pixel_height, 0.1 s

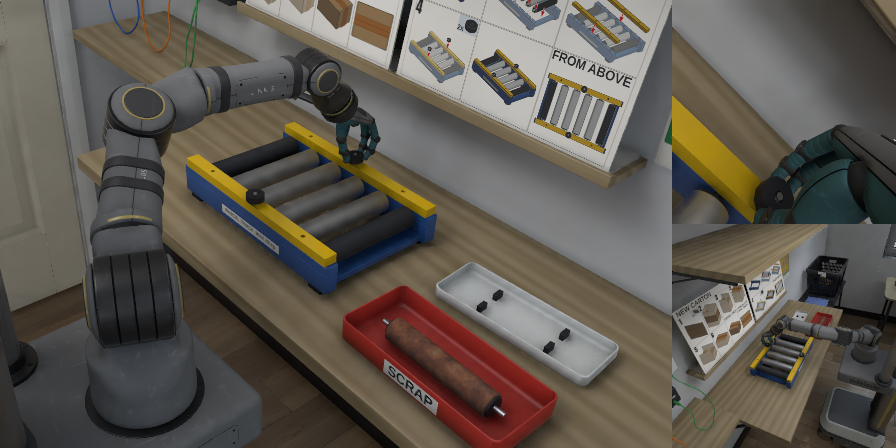R 68 674 1218, 0 100 0, 77 0 63, 23, tips 13 24 104, 18 60 105, 3 60 105. Base. Camera 766, 3 56 83, 100 -5 0

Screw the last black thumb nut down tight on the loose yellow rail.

R353154092500536500485t503532484i499476491m501485494 B500500500
